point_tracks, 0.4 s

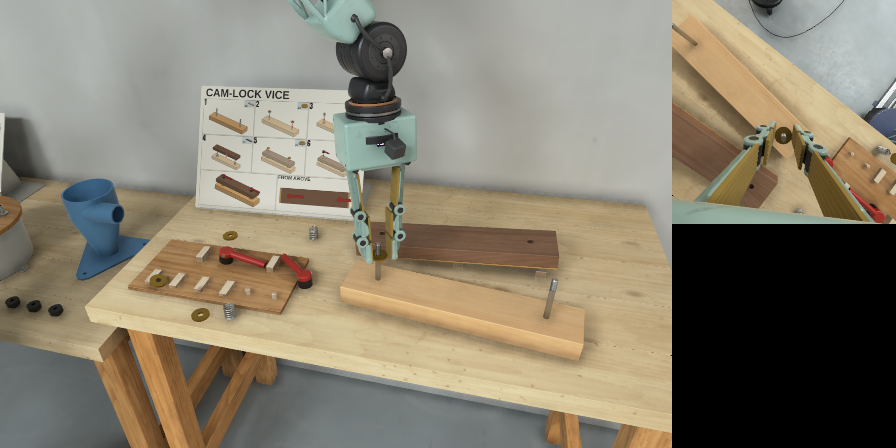R 78 40 935, 7 90 43, -97 17 -19, 33. Camera 1490, -4 -84 -55
0: (375.5, 183.0, 0.884)
1: (392.1, 242.7, 0.940)
2: (364.3, 247.9, 0.930)

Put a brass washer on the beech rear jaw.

0: (375.4, 194.7, 0.896)
1: (389.3, 253.4, 0.952)
2: (366.8, 257.7, 0.944)
